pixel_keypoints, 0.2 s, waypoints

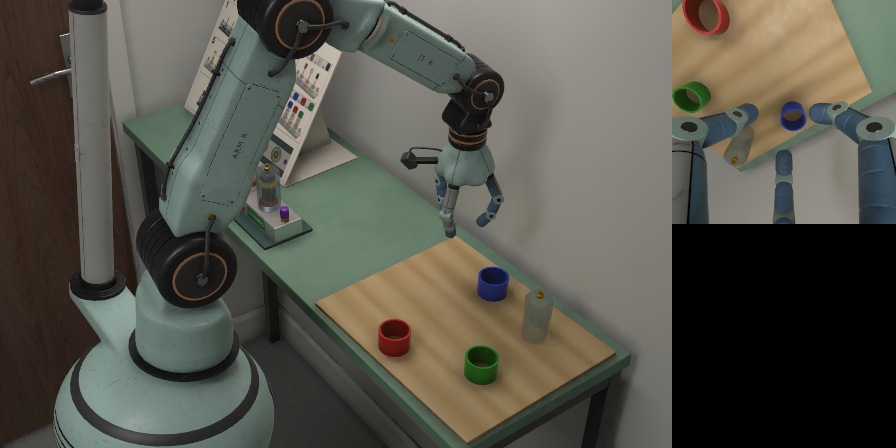R 206 -9 1632, 0 81 59, 50 -51 70, 54, tips 0 -35 146, 31 17 146, -30 18 146. Base. Camera 1991, -1 -81 -59

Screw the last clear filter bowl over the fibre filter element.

R657418486647530484653491488t500500500i500499500m500501500 B500500500
